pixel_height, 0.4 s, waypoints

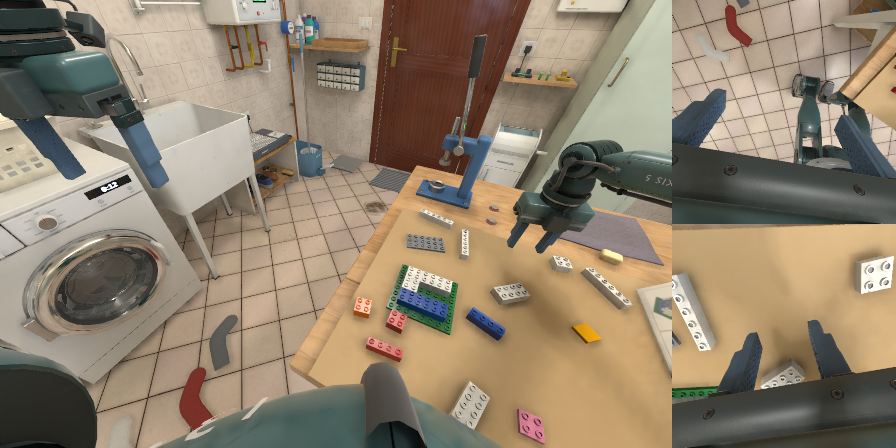R 431 404 388, 1 100 1, 95 0 -30, 47. L -275 153 269, 0 100 0, 99 0 -16, 110. Base. Camera 488, 0 66 75, 100 0 0

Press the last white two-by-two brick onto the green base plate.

R538244082 L111171336
